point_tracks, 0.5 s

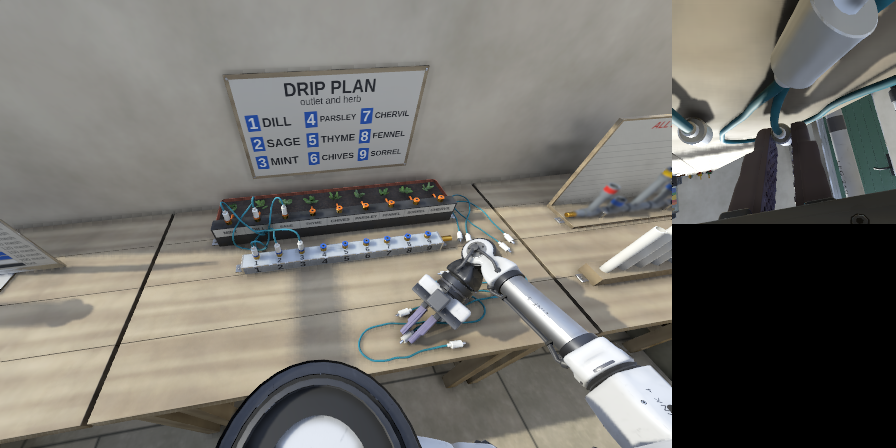R 161 237 537, -66 75 7, 60 58 -55, 12. Base. Head -9 46. Camera 575, 0 -69 -72
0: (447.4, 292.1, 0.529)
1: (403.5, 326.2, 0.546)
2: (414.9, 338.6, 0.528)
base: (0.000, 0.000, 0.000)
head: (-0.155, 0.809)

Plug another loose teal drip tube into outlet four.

0: (491.4, 259.3, 0.450)
1: (431.8, 290.9, 0.468)
2: (438.8, 300.0, 0.455)
